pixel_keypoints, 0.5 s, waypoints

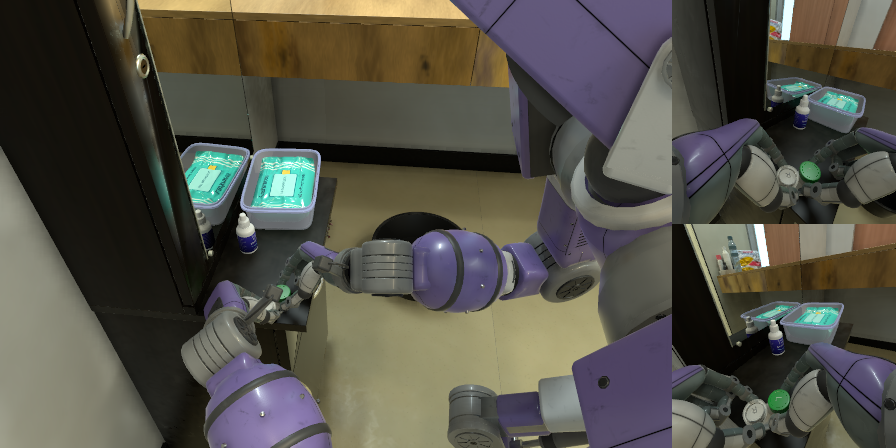R -83 110 832, -61 65 44, -18 -66 72, 18, tips 15 23 125, 15 69 126, 6 43 74, -10 40 66. L -114 132 812, 45 24 86, 74 45 -50, 14, tips 15 -26 125, 15 -68 126, 7 -44 66, -10 -42 59. Camera 661, -2 -73 -68

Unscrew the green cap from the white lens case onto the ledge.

R488520515449607508445595491t501509498i501492498m500500497r500500497 L379610500432627505423618496t500494499i500506499m500500501r500500500
